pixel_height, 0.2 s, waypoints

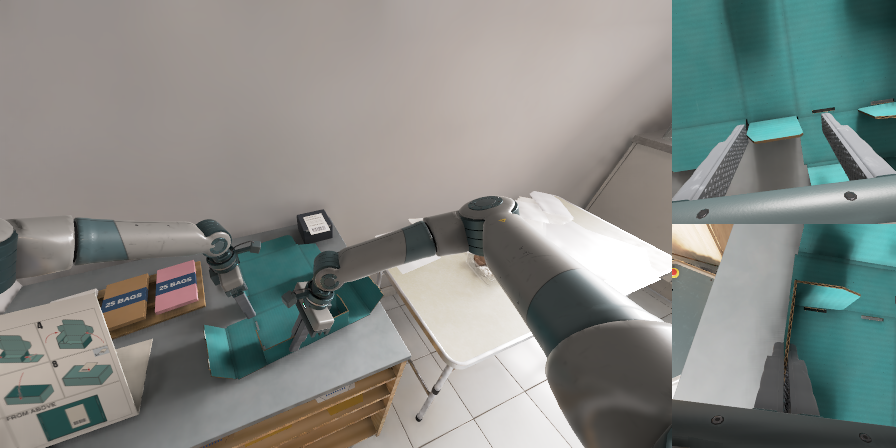R -110 685 346, -37 91 -19, -46 0 89, 3. L -263 664 468, 9 99 5, 46 0 -89, 90. Base. Camera 722, 0 63 78, 100 0 0

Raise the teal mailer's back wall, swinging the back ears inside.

R293344036500501500499 L246301077500500500499
